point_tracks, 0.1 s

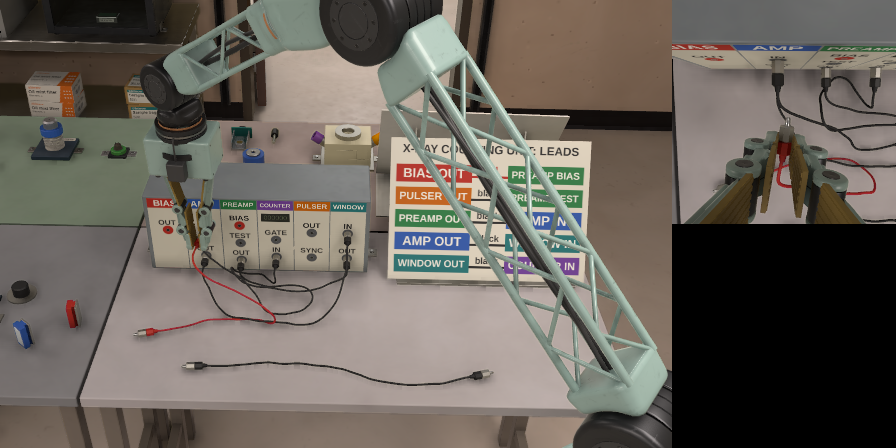R -269 24 1539, 1 79 61, 99 8 -12, 13. Camera 1087, 2 -81 -58
0: (189.0, 184.6, 1.466)
1: (188.2, 234.5, 1.541)
2: (204.8, 235.9, 1.537)

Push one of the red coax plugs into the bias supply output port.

0: (164.7, 182.4, 1.494)
1: (166.4, 231.5, 1.569)
2: (176.7, 231.9, 1.569)
